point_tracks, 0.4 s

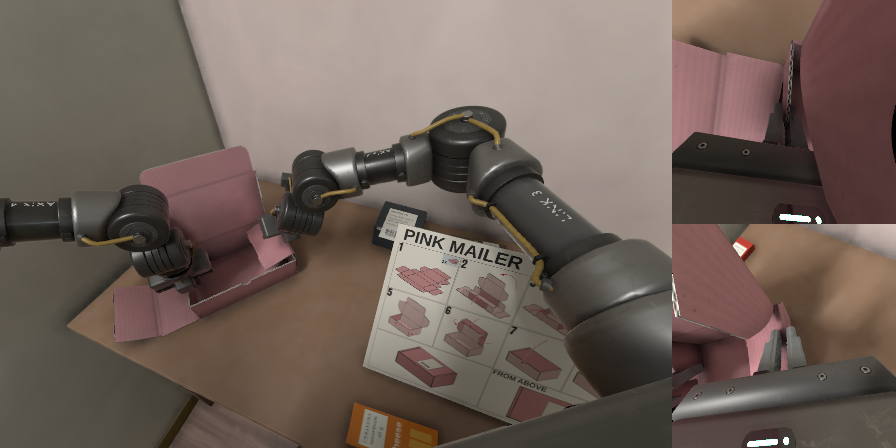R -146 4 698, -39 10 92, 87 -28 40, 10. L -340 136 663, -19 42 89, 87 -34 35, 5. Base. Camera 594, 0 -70 -71
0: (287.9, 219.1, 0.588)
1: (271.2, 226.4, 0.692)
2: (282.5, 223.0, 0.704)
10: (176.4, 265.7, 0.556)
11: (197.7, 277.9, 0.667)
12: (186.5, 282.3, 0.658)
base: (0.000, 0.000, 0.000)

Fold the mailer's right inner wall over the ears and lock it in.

0: (287.5, 218.5, 0.598)
1: (267.3, 227.4, 0.697)
2: (283.9, 222.9, 0.716)
10: (177.8, 264.2, 0.564)
11: (197.7, 277.4, 0.674)
12: (188.9, 280.8, 0.667)
